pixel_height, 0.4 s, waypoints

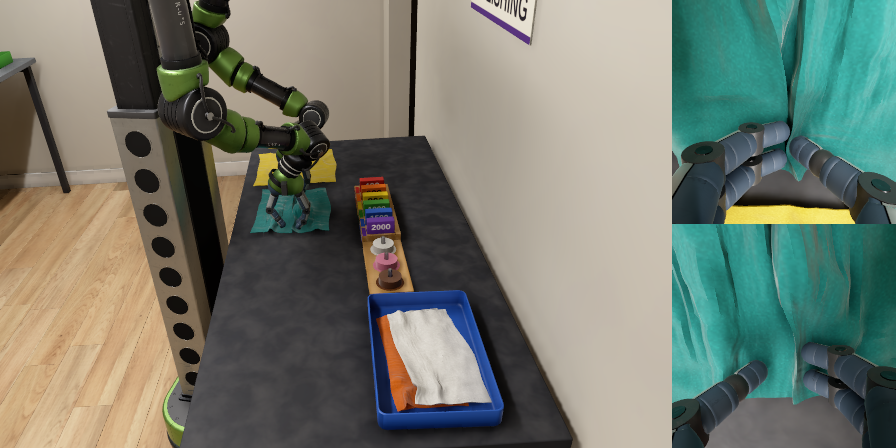R -154 719 1250, 1 100 0, 100 -1 -1, 26, tips 0 -21 145, 12 22 147, -12 22 147. L -150 720 1434, 1 100 0, -100 1 1, 0, tips 0 13 144, 12 -5 145, -12 -5 145. Base. Camera 737, -2 50 86, 100 5 0

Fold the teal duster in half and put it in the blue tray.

R289222015500499500506t500494501i500500501m500500501 L295189017500500500499t500493501i500504502m500504502 B500500500
